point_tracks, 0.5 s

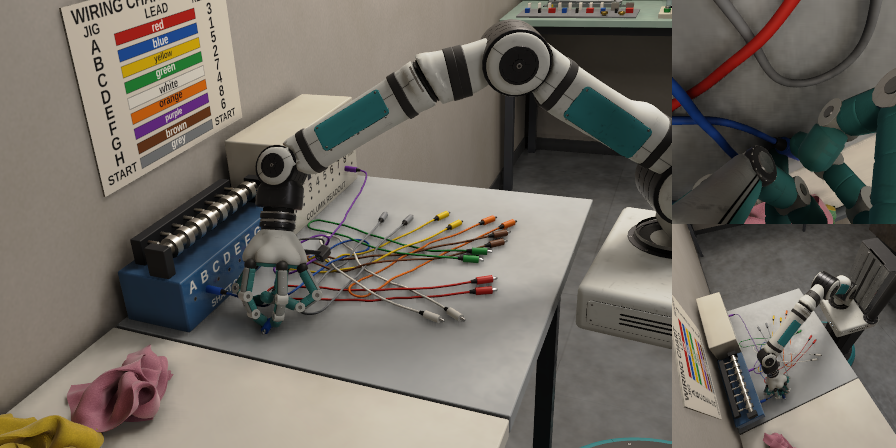R -108 158 1209, -7 100 -6, -28 -7 -96, 18, tips 0 28 100, 26 -8 108, 11 5 141, -11 5 141, -26 -9 108. Camera 666, -8 -90 -43
0: (274.9, 246.7, 1.215)
1: (273.5, 319.2, 1.227)
2: (264.8, 320.4, 1.191)
3: (0.000, 0.028, 0.100)
4: (0.026, -0.008, 0.108)
5: (0.011, 0.005, 0.141)
6: (-0.011, 0.005, 0.141)
7: (-0.026, -0.009, 0.108)

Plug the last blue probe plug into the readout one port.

0: (288.1, 197.4, 1.210)
1: (278.0, 269.6, 1.220)
2: (270.2, 269.0, 1.199)
5: (-0.007, 0.000, 0.131)
6: (0.007, 0.002, 0.131)
7: (-0.026, -0.009, 0.109)
